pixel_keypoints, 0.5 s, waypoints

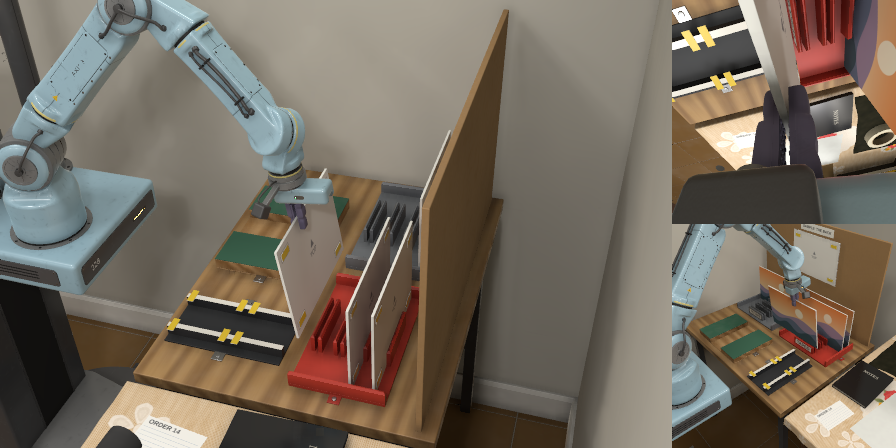R -71 -4 1551, 17 81 55, 94 4 -35, 4. Base. Camera 1181, -4 -80 -60

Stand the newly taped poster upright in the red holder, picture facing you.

R500454456499534461508536463
